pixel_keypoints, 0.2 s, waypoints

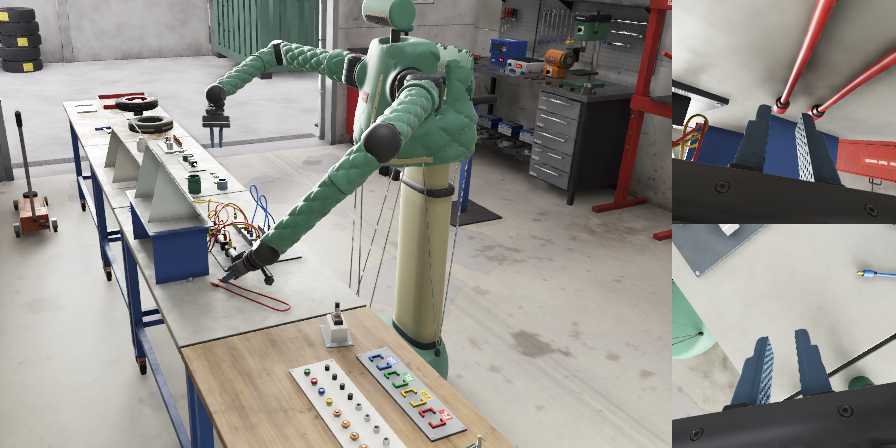R -499 -330 2786, 0 100 6, -100 1 -8, 21. L -353 174 2211, -65 42 63, -54 31 -78, 24. Base. Camera 1866, 2 -92 -38

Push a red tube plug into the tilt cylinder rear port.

R380338500 L412554504387578505394571501 B500500500
